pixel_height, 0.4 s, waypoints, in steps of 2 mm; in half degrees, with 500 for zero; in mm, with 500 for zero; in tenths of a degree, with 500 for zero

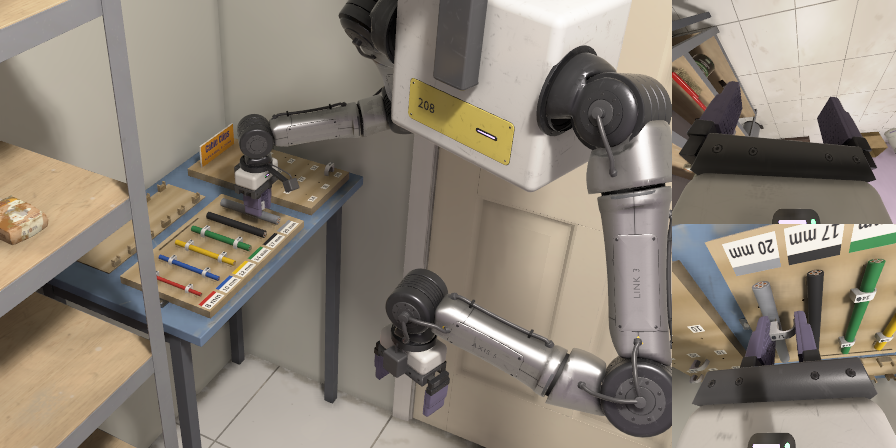R -154 1037 1569, 0 100 1, -48 1 -88, 26. L 132 971 960, 0 100 0, 66 0 -75, 94. Base. Camera 1903, 1 57 82, 100 -2 0

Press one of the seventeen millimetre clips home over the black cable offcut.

R251220424500500500475 L408384466 B500500500
